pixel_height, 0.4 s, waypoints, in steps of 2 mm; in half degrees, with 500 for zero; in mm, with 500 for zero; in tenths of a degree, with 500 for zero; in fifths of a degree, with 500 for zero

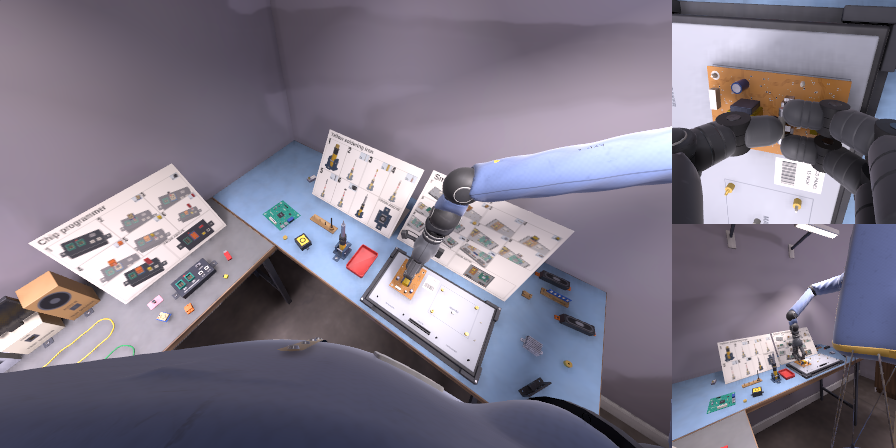R 259 735 322, -12 98 -17, 59 21 78, 0, tips 0 -12 159, 15 8 160, -15 8 160. Base. Head 14 54. Camera 1574, 0 81 58, 100 0 0

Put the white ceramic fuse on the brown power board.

R410270418500501500500t500504498i500497498m500497498 B500500500
